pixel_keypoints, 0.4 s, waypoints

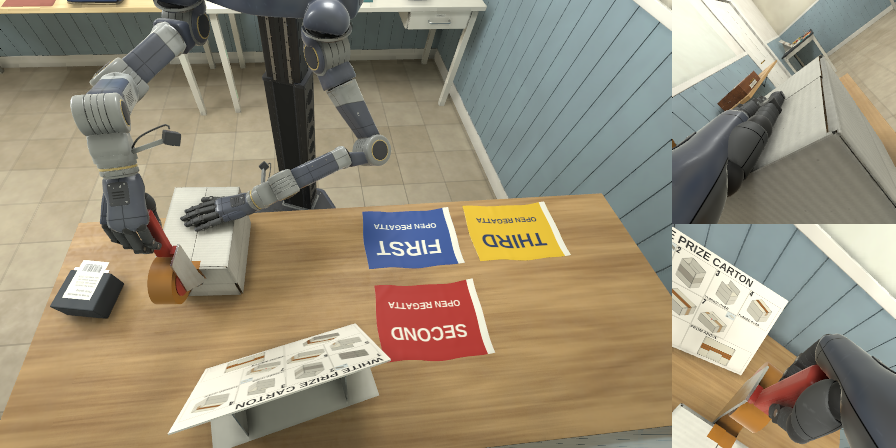R -356 27 645, 1 57 82, 14 81 -57, 16, tips 14 32 123, 15 63 125, 4 63 125, -12 56 122, -28 58 109. L -335 -6 954, -47 57 67, 85 7 53, 30, tips 55 -104 74, 27 -144 97, 4 -154 101, -18 -145 97, -40 -123 85. Base. Camera 1745, 3 -54 -84

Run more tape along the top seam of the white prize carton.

R291474504325516503324530518t504533484i505474489m501491496l500500500 L396461506395499504380498510t501501501i500505504m500504505r500503504l500498498 B500500500
